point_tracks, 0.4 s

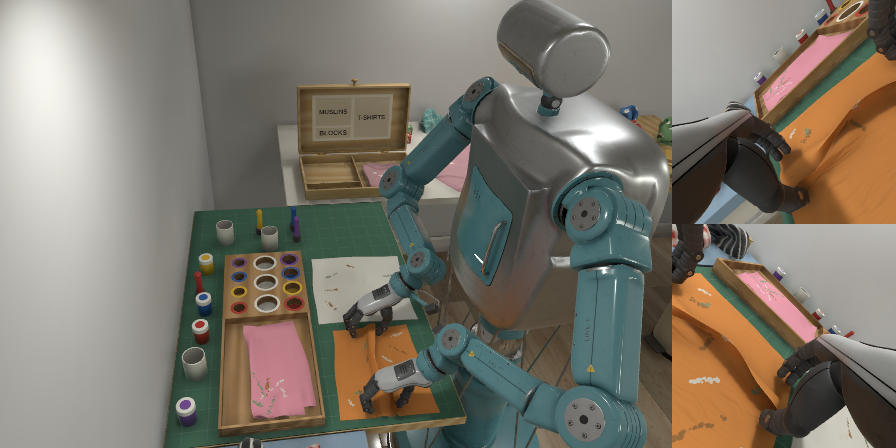R 74 258 1213, -16 81 56, -98 -4 -22, 46, tips 16 17 124, 22 78 125, 4 78 125. L 102 375 1054, -15 81 57, 98 3 21, 48, tips 15 -15 124, 21 -78 125, 4 -78 125. Base. Camera 1696, 4 -81 -59
0: (375.7, 293.8, 1.145)
1: (378.7, 330.2, 1.220)
2: (352.3, 330.4, 1.205)
3: (0.016, 0.017, 0.124)
4: (0.022, 0.078, 0.125)
5: (0.004, 0.078, 0.125)
10: (396.4, 365.1, 0.985)
11: (399.2, 401.6, 1.061)
12: (368.1, 403.0, 1.046)
13: (0.015, -0.015, 0.124)
14: (0.021, -0.078, 0.125)
15: (0.004, -0.078, 0.125)
base: (0.000, 0.000, 0.000)

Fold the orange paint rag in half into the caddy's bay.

0: (373.4, 294.2, 1.146)
1: (375.9, 330.5, 1.221)
2: (350.3, 330.6, 1.207)
3: (0.015, 0.018, 0.124)
5: (0.004, 0.077, 0.125)
10: (392.6, 366.0, 0.984)
11: (394.1, 402.6, 1.059)
12: (365.4, 403.8, 1.046)
13: (0.016, -0.020, 0.124)
